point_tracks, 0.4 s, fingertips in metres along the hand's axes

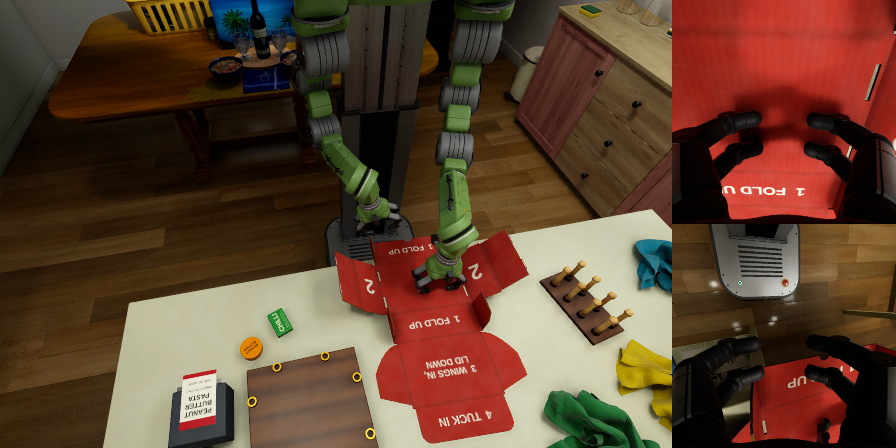R 140 8 1114, 30 46 84, 95 -27 -19, 44, tips 18 -30 131, 18 30 131, -18 30 130, -18 -30 131. L 287 178 1027, 1 62 78, 99 -11 7, 44, tips 18 30 130, 18 -30 130, -18 -30 130, -18 30 130. Base. Camera 929, -3 -61 -79
0: (371.5, 206.4, 1.014)
1: (369.7, 228.2, 1.120)
2: (389.5, 222.8, 1.108)
3 thumb: (0.018, -0.030, 0.131)
4 index: (0.018, 0.030, 0.131)
5 middle: (-0.018, 0.030, 0.130)
6 ring: (-0.018, -0.030, 0.131)
10: (443.4, 262.3, 0.933)
11: (444.6, 283.3, 1.029)
12: (423.3, 286.0, 1.025)
13 thumb: (0.018, 0.030, 0.130)
14 index: (0.018, -0.030, 0.130)
15 middle: (-0.018, -0.030, 0.130)
16 ring: (-0.018, 0.030, 0.130)
base: (0.000, 0.000, 0.000)

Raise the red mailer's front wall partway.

0: (372.3, 210.9, 1.009)
1: (370.5, 232.1, 1.116)
2: (390.4, 226.8, 1.104)
5 middle: (-0.018, 0.030, 0.131)
10: (442.8, 265.3, 0.950)
11: (444.8, 284.9, 1.049)
12: (420.5, 287.8, 1.042)
13 thumb: (0.018, 0.032, 0.134)
14 index: (0.018, -0.037, 0.134)
15 middle: (-0.018, -0.030, 0.131)
16 ring: (-0.018, 0.043, 0.138)
